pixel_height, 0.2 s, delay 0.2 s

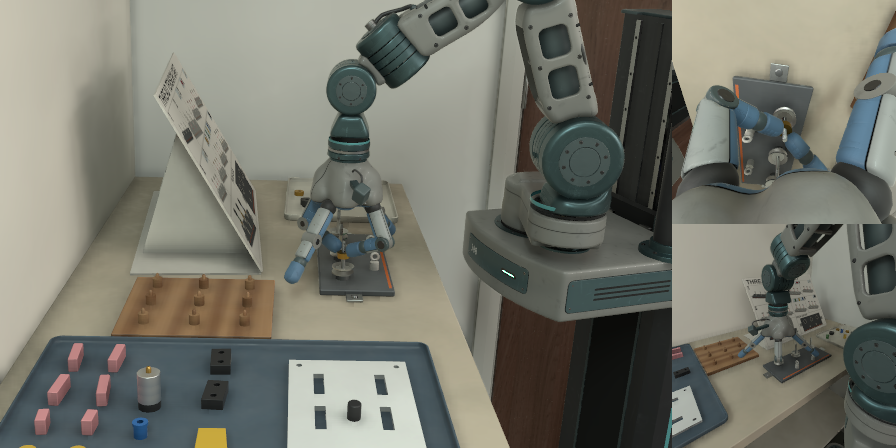R 30 468 1222, 0 100 0, -82 0 57, 10, tips 0 -14 128, 126 0 136, 0 15 128, -127 0 135. Base. Camera 504, 1 32 95, 100 -4 0

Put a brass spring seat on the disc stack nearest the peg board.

R343267026500500500490t500503497i500500501m500494495r500500501 B500500500
